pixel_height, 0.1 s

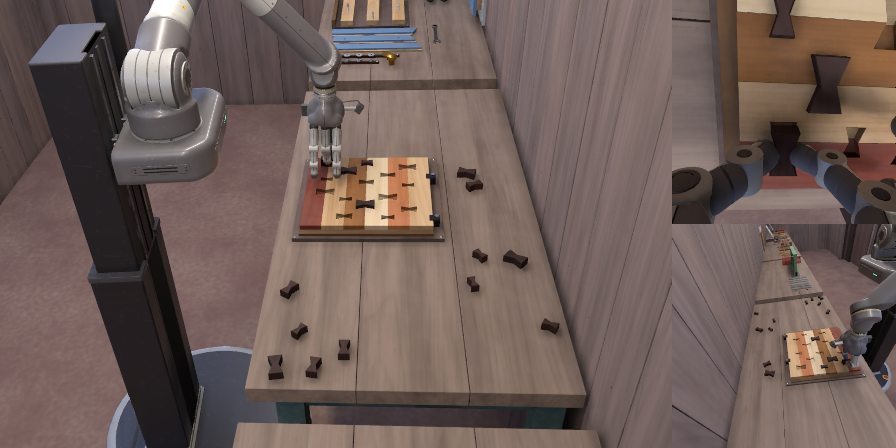R -67 1012 1669, -1 100 -7, -6 -7 -100, 7, tips 0 -16 176, 30 94 177, 0 15 177, -30 95 176. Base. Camera 1077, -3 60 80, 100 4 0

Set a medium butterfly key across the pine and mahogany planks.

R327156060500500500493t500508497i500500500m500489496r500500500 B500500500
